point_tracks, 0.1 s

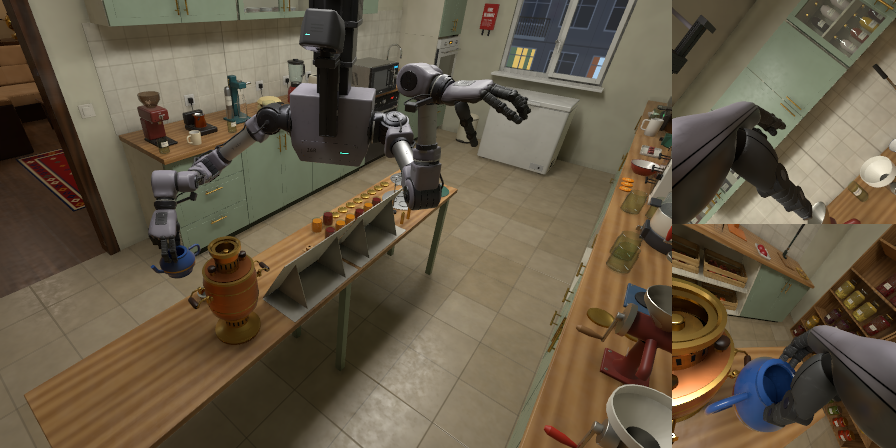R -516 88 1160, -4 83 56, 13 56 -82, 64, tips 14 6 125, 24 85 126, 5 85 125, -12 42 56, -28 40 51. L 341 -202 775, 59 80 8, -45 24 86, 96, tips 15 12 123, 26 -105 124, 5 -106 125, -16 -106 122, -40 -102 103. Base. Camera 1117, 4 -83 -55
0: (165.8, 219.2, 1.093)
1: (177.1, 242.6, 1.194)
2: (171.0, 258.8, 1.125)
3: (0.014, 0.006, 0.125)
4: (0.024, 0.085, 0.126)
5: (0.005, 0.085, 0.125)
6: (-0.012, 0.042, 0.056)
7: (-0.028, 0.040, 0.051)
10: (462.6, 82.1, 0.765)
11: (473.0, 140.8, 0.824)
12: (518.0, 115.4, 0.725)
13: (0.015, 0.012, 0.123)
14: (0.026, -0.105, 0.124)
15: (0.005, -0.106, 0.125)
16: (-0.016, -0.106, 0.122)
17: (-0.040, -0.102, 0.103)
base: (0.000, 0.000, 0.000)

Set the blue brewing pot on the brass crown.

0: (165.6, 219.1, 1.092)
1: (176.4, 243.9, 1.187)
2: (171.4, 257.1, 1.131)
3: (0.018, 0.037, 0.120)
4: (0.023, 0.069, 0.124)
5: (0.005, 0.070, 0.123)
6: (-0.012, 0.043, 0.056)
7: (-0.027, 0.040, 0.051)
